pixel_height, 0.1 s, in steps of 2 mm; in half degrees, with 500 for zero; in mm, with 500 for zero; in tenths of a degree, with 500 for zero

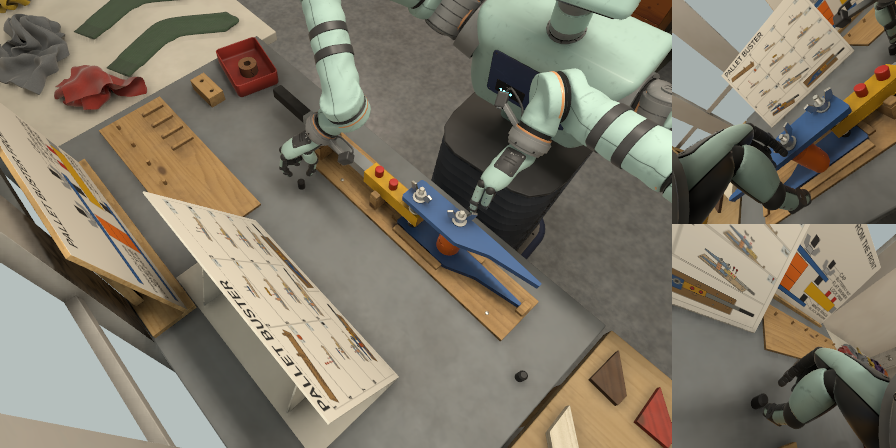R -88 767 557, 0 100 0, -100 0 -2, 16, tips 13 20 104, 13 60 106, 5 36 62. L 251 676 431, 0 100 0, 65 1 76, 32, tips 13 -8 104, 14 -69 106, 6 -36 62. Base. Camera 1669, -1 87 49, 100 1 0

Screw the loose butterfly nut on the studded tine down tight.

R298172451500500500500t500500500i500500500m500500500 L478209496500493499499t500499500i499500500m500500499 B500500500
